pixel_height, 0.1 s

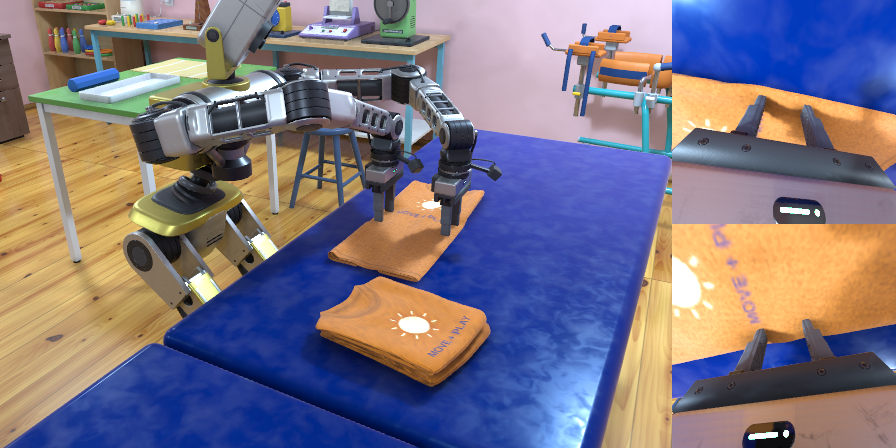R 106 597 1318, 0 100 0, -47 0 -88, 50. L 248 597 1241, 0 100 0, -48 0 -88, 50. Base. Camera 615, -1 43 90, 100 1 0

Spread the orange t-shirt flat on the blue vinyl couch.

R383212014500500500500 L450226014 B500500500
